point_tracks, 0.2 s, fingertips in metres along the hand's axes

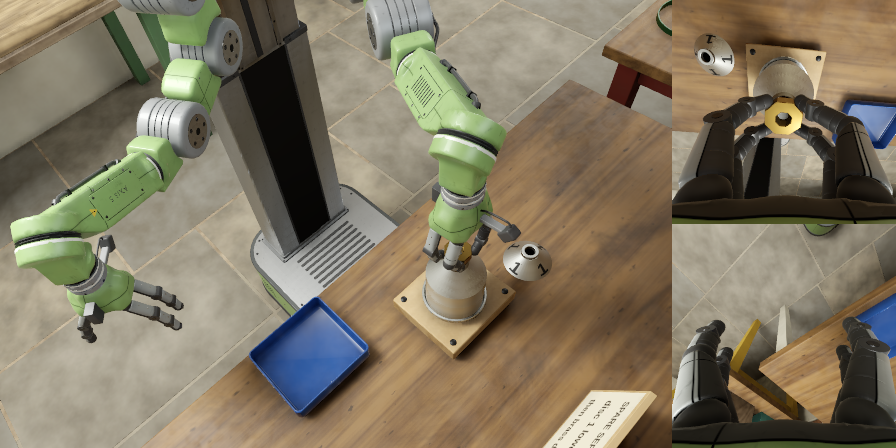R -342 164 910, 14 56 81, 99 -16 -6, 126, tips 18 -74 147, 18 74 147, -18 74 147, -18 -74 147. L 196 44 867, 14 57 81, -70 64 -33, 22, tips 19 18 146, 18 -20 146, -18 -20 146, -18 19 146. Base. Camera 943, -14 -57 -81
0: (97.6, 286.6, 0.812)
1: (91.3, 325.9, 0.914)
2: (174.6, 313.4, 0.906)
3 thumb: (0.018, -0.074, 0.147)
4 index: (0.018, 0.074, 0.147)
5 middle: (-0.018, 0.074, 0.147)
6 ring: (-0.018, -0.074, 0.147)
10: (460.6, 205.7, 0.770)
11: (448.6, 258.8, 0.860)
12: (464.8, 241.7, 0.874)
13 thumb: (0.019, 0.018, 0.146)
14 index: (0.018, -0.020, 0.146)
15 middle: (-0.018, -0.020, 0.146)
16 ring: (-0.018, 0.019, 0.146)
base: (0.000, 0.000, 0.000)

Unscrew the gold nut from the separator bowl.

0: (97.4, 286.3, 0.812)
1: (91.2, 325.7, 0.914)
2: (174.5, 313.2, 0.906)
10: (460.1, 205.6, 0.769)
11: (455.0, 256.6, 0.859)
12: (457.9, 243.3, 0.873)
13 thumb: (0.018, -0.004, 0.136)
14 index: (0.018, 0.012, 0.130)
15 middle: (-0.018, 0.012, 0.131)
16 ring: (-0.018, -0.013, 0.130)
